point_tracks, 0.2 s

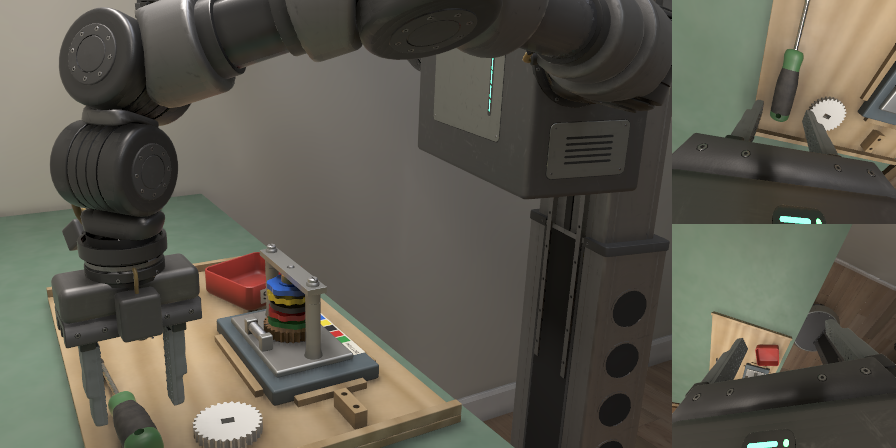R -258 -269 1088, 0 96 30, 49 -26 83, 110. L -175 154 593, 0 95 30, 87 -15 48, 56. Camera 1239, 0 -95 -30
0: (170.6, -22.2, 1.052)
1: (146.7, 58.8, 1.034)
2: (202.2, 54.7, 1.142)
10: (124.8, 270.2, 0.557)
11: (179.1, 385.8, 0.611)
12: (92.4, 409.0, 0.575)

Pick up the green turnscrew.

0: (170.8, -22.3, 1.053)
1: (146.9, 58.8, 1.034)
2: (202.4, 54.6, 1.142)
10: (124.9, 269.9, 0.557)
11: (178.3, 385.3, 0.612)
12: (92.2, 409.3, 0.574)
